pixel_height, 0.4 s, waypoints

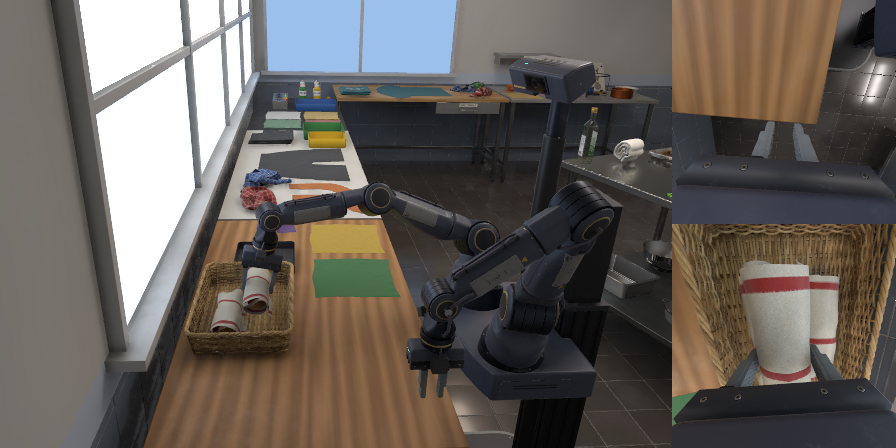R -210 799 1407, -18 98 -1, -98 -18 -8, 69. L 219 782 949, 0 100 0, 100 0 8, 26. Base. Camera 905, 1 39 92, 100 -2 0

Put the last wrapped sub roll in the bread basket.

R256295076500500500497 L430390123
